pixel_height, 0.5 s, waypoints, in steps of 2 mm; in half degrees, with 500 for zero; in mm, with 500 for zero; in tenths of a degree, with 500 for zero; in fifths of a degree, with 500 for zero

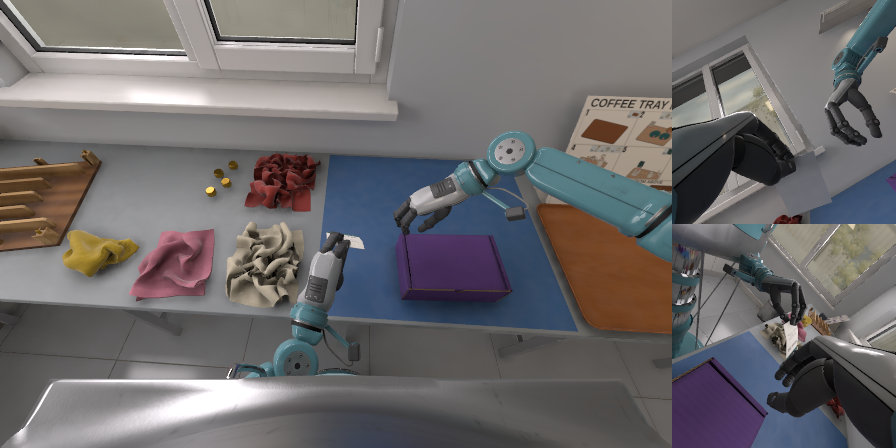R 170 490 319, -11 99 -1, -99 -11 -8, 20, tips 15 29 124, 21 64 125, 4 64 125. L 17 469 261, 35 44 83, -1 88 -47, 0, tips 15 -42 123, 19 -51 125, 5 -53 124. Base. Head 0 56. Camera 1427, 0 83 56, 100 0 0

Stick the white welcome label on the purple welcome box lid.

R413227468500500500501t500500500i500501500m500500500 L343245479500500500501t504483493i500516492m500506497 B496378504
